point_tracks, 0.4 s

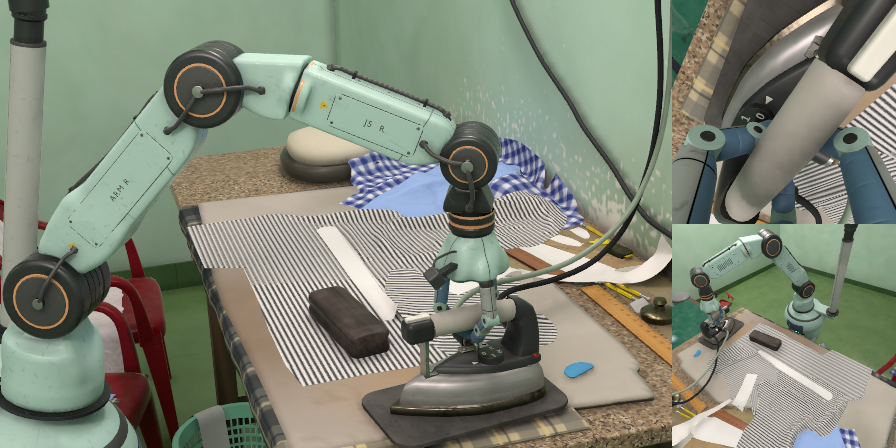R 185 146 1513, 6 93 37, -36 -32 87, 0, tips 0 -11 142, 5 2 140, -5 2 140. Camera 799, -5 -93 -37
0: (471.1, 249.4, 1.469)
1: (475.8, 334.1, 1.504)
2: (468.8, 328.1, 1.521)
3: (0.000, -0.011, 0.142)
4: (0.005, 0.002, 0.140)
5: (-0.005, 0.002, 0.140)

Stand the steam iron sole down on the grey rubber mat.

0: (467.1, 246.4, 1.471)
1: (487.1, 344.8, 1.467)
2: (449.9, 312.8, 1.561)
3: (0.000, -0.052, 0.146)
4: (0.045, 0.027, 0.147)
5: (-0.045, 0.025, 0.147)
